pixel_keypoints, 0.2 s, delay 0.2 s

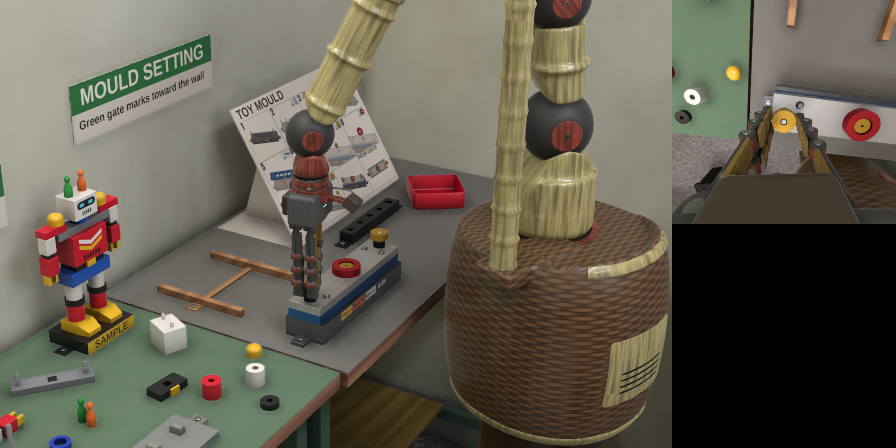R -45 101 1960, -1 91 42, 35 -39 85, 33. Base. Camera 1017, 0 -91 -42

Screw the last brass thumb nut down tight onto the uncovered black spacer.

R473491499462586508485582491 B500500500
